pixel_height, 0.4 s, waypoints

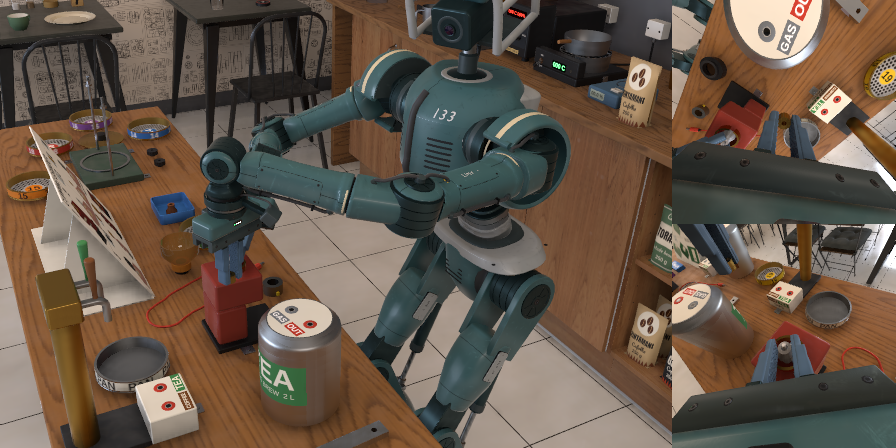R -186 754 1232, -25 58 -78, -95 1 31, 20. L -168 700 1083, -1 100 0, -64 0 -77, 17. Base. Camera 934, 1 49 87, 100 -1 0

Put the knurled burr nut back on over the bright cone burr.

R231253180500500500515 L229272233500500500483 B500500500
